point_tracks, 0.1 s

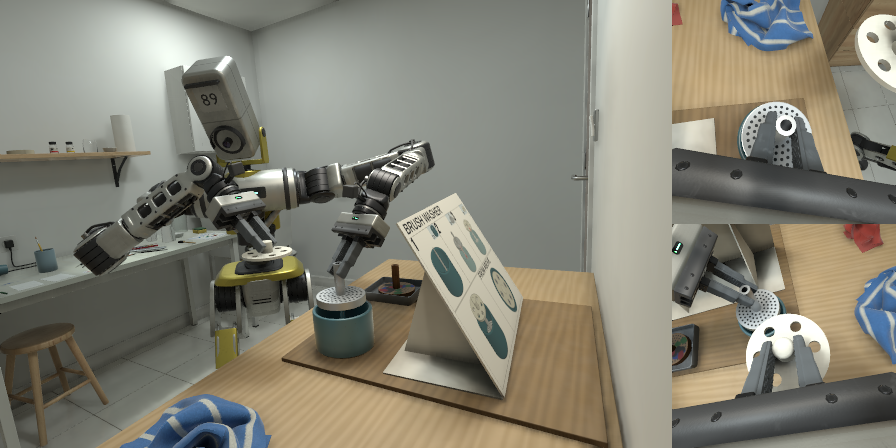R -142 39 750, 65 71 -25, -52 18 -83, 23. L 4 90 736, -47 83 -30, -63 -7 77, 18. Base. Camera 375, -9 -98 -16
0: (229.0, 200.4, 0.780)
1: (271.0, 239.9, 0.768)
2: (256.4, 244.8, 0.732)
10: (364.2, 218.4, 0.772)
11: (331.2, 267.4, 0.751)
12: (343.5, 270.6, 0.721)
base: (0.000, 0.000, 0.000)

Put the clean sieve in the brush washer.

0: (228.9, 200.2, 0.780)
1: (267.2, 241.1, 0.758)
2: (260.4, 243.3, 0.741)
10: (364.6, 223.2, 0.774)
11: (334.4, 272.9, 0.746)
12: (340.9, 274.8, 0.730)
